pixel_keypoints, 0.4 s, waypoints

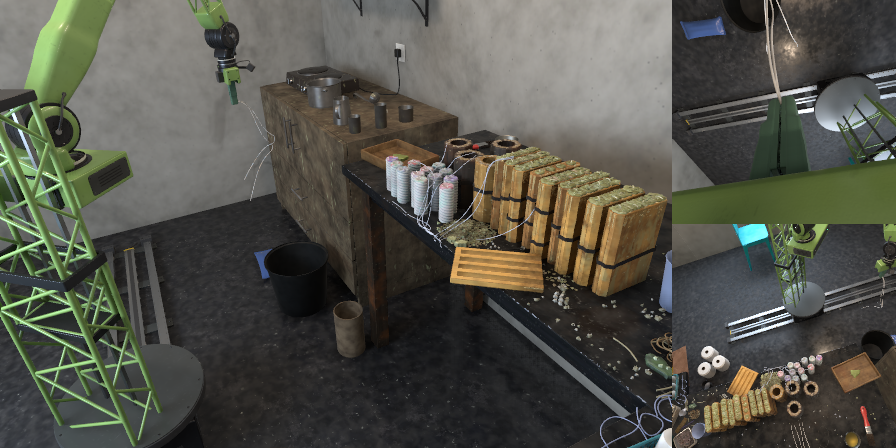R -367 -431 1771, 9 87 48, 44 40 -81, 0. Base. Camera 1524, -8 -87 -49

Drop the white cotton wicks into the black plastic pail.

R409320566413363566415367562 B500500500
